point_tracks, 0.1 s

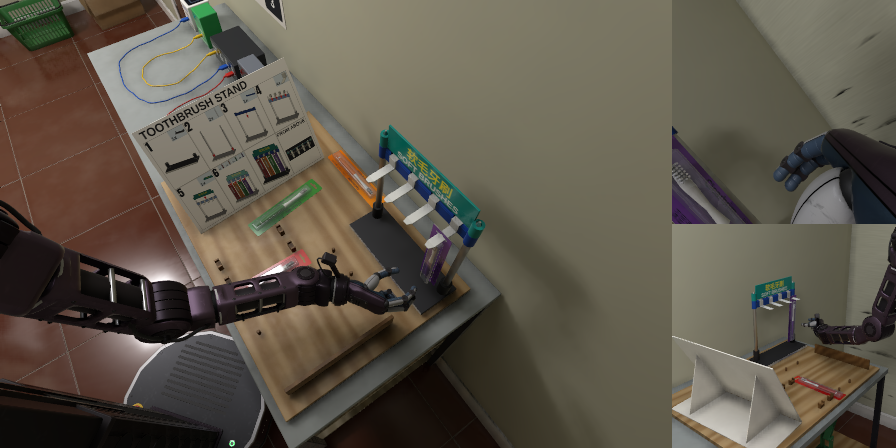R 137 118 772, 84 -38 38, 53 71 -46, 41, tips 12 13 104, 20 66 105, 5 66 105, -8 34 55, -18 33 50. Base. Camera 893, -4 -51 -86
0: (353.9, 308.0, 0.726)
1: (393.1, 269.3, 0.786)
2: (411.2, 292.3, 0.758)
3: (0.012, 0.013, 0.104)
4: (0.020, 0.066, 0.105)
5: (0.005, 0.066, 0.105)
6: (-0.008, 0.034, 0.055)
7: (-0.018, 0.033, 0.050)
base: (0.000, 0.000, 0.000)

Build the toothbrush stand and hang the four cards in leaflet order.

0: (353.9, 312.1, 0.748)
1: (392.0, 274.0, 0.808)
2: (409.7, 296.7, 0.780)
3: (0.012, 0.012, 0.104)
6: (-0.008, 0.033, 0.055)
7: (-0.017, 0.033, 0.050)
